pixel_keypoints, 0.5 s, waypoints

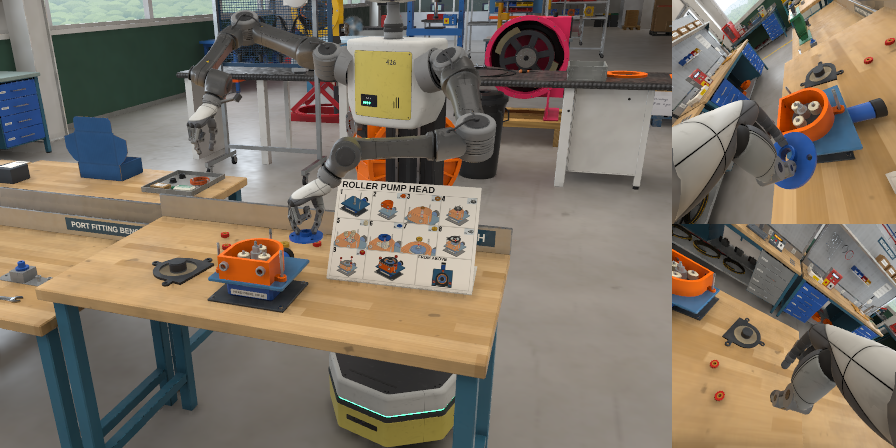R -440 -253 2045, 2 93 36, -57 31 -76, 23, tips 14 23 134, 17 79 135, 7 46 80, -11 44 71. L -79 14 1598, 2 93 37, 100 -4 4, 13, tips 15 -31 134, 16 -72 135, 7 -49 68, -11 -46 60. Base. Camera 1638, -2 -93 -35

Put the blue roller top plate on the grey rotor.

R366333500373384498366388502t500500500i500500500m500500500r500500500 L421433527427495527420497525t501481495i503518494m500500500r500500500 B500500500
